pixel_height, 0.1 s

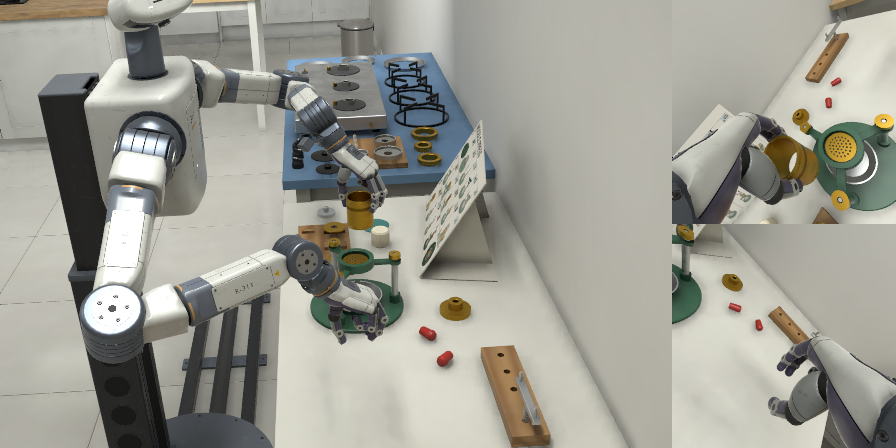R 2 874 1216, 0 100 -1, 96 0 28, 38, tips 15 20 124, 23 73 126, 6 73 125, -10 40 66, -22 40 59. L 22 809 1634, 0 100 0, -91 0 41, 53, tips 15 -12 125, 23 -81 125, 5 -80 125, -10 -42 56, -22 -41 51. Base. Camera 1047, -2 47 88, 100 4 0

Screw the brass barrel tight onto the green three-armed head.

R355333174500500500501t500500500i500500500m500500500r500500500l500500499 L354209248500498501485t504456486i498525495m500523493r500500500l501500500 B500500500
